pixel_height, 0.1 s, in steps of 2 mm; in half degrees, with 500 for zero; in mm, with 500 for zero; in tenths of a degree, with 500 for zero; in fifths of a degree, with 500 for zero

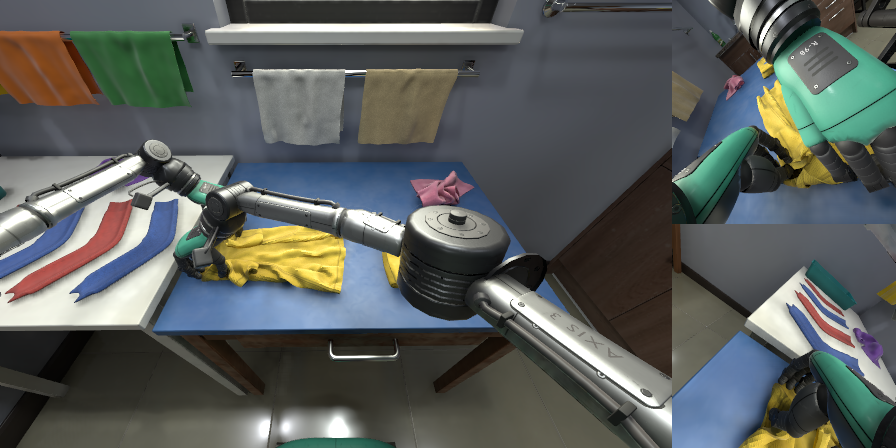R -276 449 293, -1 100 -1, -100 -1 3, 35, tips 15 22 125, 21 71 126, 4 72 125, -12 71 122, -27 74 109. L -262 445 415, 0 100 -1, -100 0 -4, 0, tips 17 -47 124, 23 -62 126, 2 -49 125, -12 -48 122, -28 -50 109. Base. Head 0 33. Camera 1218, 0 71 70, 100 0 0

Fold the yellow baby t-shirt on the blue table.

R208272385500500500499t500500500i500500500m501500500r500500499l500499501 L231230386t503467480i497523491m503509495r500500500l500499500 B500500500
